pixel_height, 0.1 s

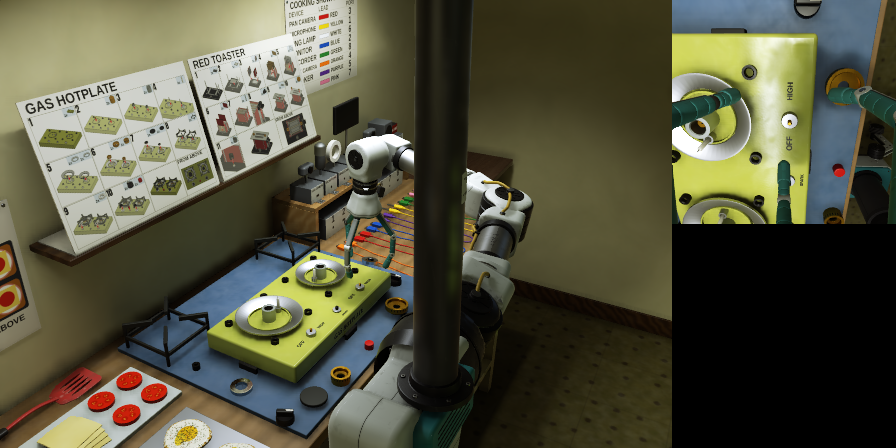R 57 782 1359, -3 100 2, 48 3 -88, 103, tips 0 -58 200, 51 29 199, -50 29 200. Base. Camera 914, 0 44 90, 100 1 0

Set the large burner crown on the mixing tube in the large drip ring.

R386271120497535498479t500512500i489494500m510494500 B500500500
